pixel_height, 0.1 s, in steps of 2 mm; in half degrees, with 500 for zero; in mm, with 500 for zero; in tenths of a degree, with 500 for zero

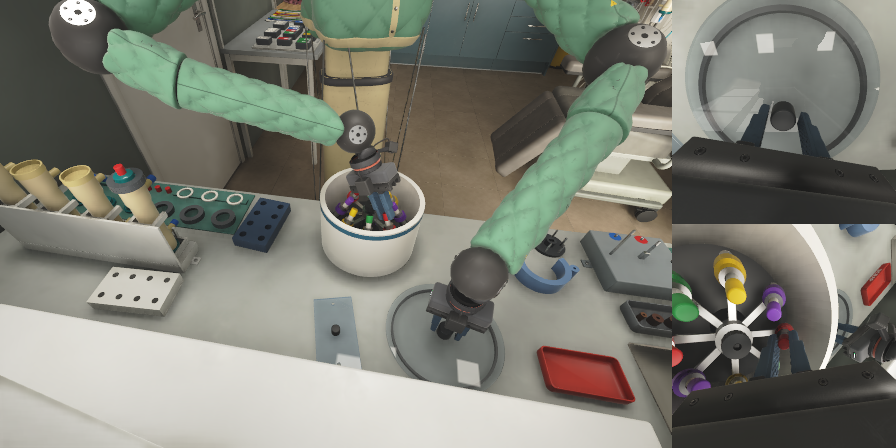R 123 516 533, 39 87 -29, 72 -49 -50, 15. L 243 637 301, 1 100 0, 91 -1 -42, 40. Base. Camera 1429, 0 72 70, 100 -1 0

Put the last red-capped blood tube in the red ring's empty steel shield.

R385213457500500500511 L446328396500500500460 B500500500
